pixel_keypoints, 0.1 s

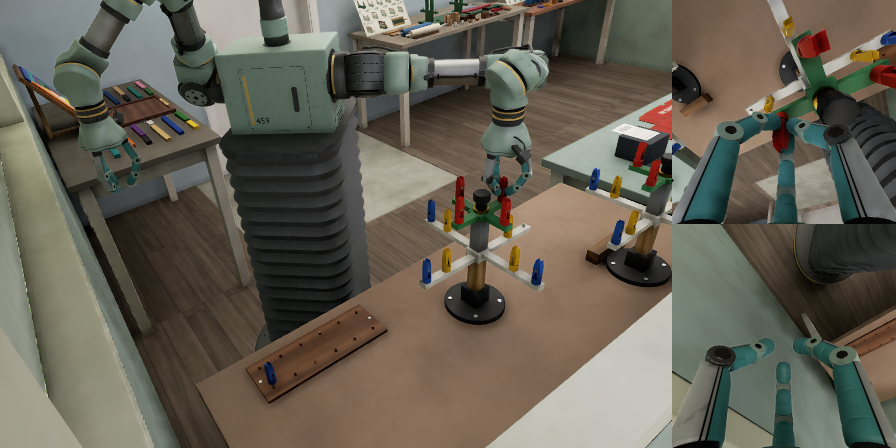R -481 -93 1076, 10 83 55, 84 23 -50, 26, tips 0 -21 146, 18 10 146, -19 10 147. L 349 -77 1021, 11 82 56, -82 40 -41, 10, tips 0 12 146, 16 -4 145, -11 -2 145. Base. Camera 829, -10 -83 -55

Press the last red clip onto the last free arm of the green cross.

R265361500279433499290439502t500500500i500500500m500500500 L668343480655430477670417486t500514500i511490501m488491501 B500500500
